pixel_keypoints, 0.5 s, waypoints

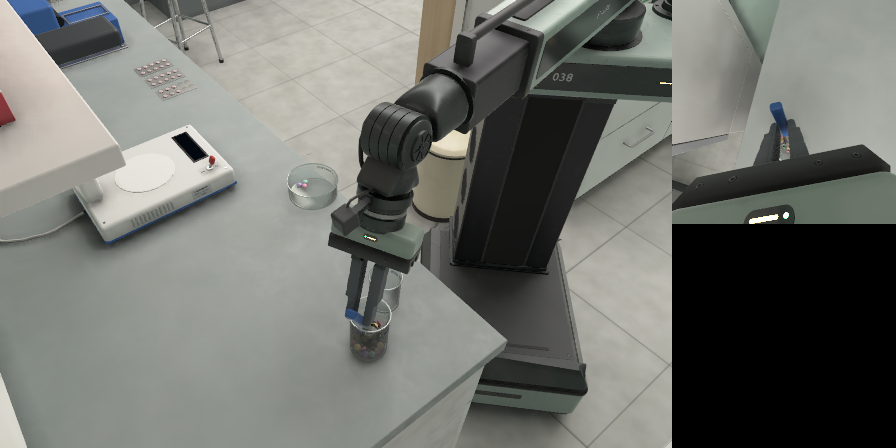R 35 121 756, -14 87 47, -90 -31 31, 15. Camera 767, -1 -69 -72

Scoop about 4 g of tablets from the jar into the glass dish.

R536527494529637504517630498
